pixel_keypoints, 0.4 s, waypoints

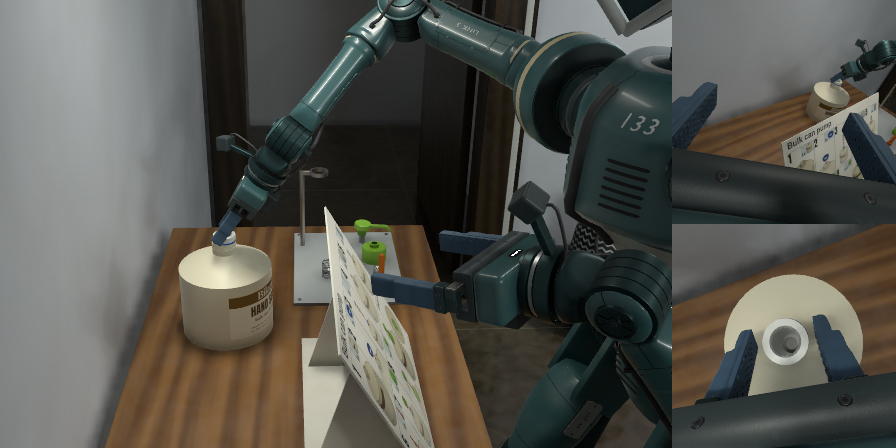R -196 10 1401, -57 71 42, 10 -45 89, 50. L 83 38 796, -77 -10 63, 63 -32 71, 110. Base. Camera 821, 1 -90 -44

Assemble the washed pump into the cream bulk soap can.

R425417499384506499393480499 L693582500
